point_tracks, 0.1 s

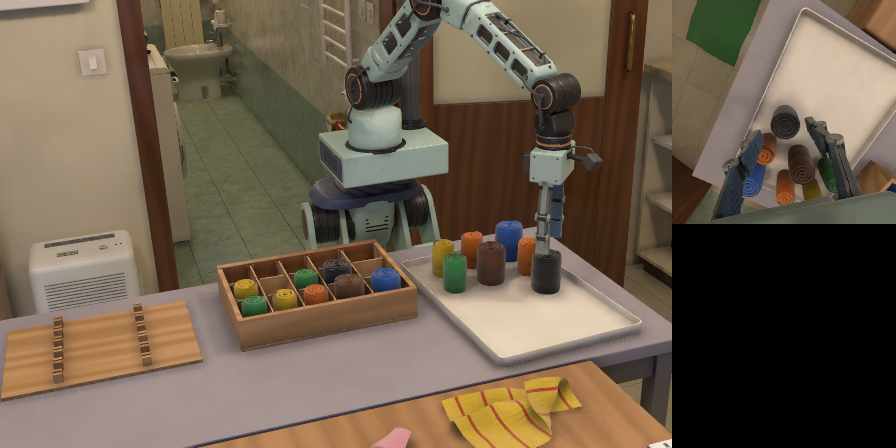R 411 23 1654, 5 92 39, -48 36 -80, 74. Base. Camera 801, -5 -92 -39
0: (550.9, 176.1, 1.607)
1: (554.8, 225.9, 1.691)
2: (541.2, 244.1, 1.616)
base: (0.000, 0.000, 0.000)

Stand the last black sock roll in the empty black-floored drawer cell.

0: (550.7, 177.9, 1.609)
1: (554.8, 227.4, 1.692)
2: (541.2, 245.8, 1.618)
